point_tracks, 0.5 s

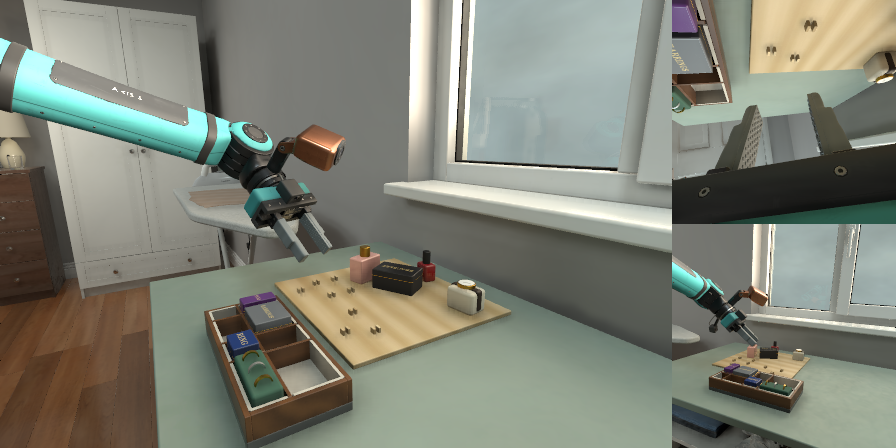R -38 40 587, 57 76 -31, 65 -18 74, 44. Camera 297, -3 -97 -23
0: (273.1, 193.0, 0.625)
1: (297.1, 252.8, 0.564)
2: (324.9, 243.5, 0.611)

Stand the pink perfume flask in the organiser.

0: (310.4, 186.4, 0.720)
1: (347.7, 233.6, 0.677)
2: (358.5, 225.8, 0.735)
